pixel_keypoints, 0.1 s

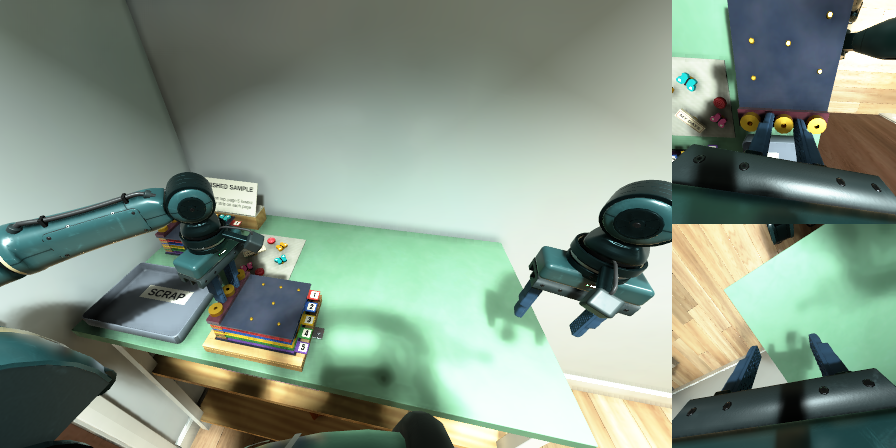R 345 152 411, 0 79 61, -90 -27 35, 68. L -215 128 499, 0 80 60, -36 56 -75, 29. Base. Camera 1309, 0 -79 -61

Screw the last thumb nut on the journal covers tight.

R756562500 L373527500386610497396581502 B500500500
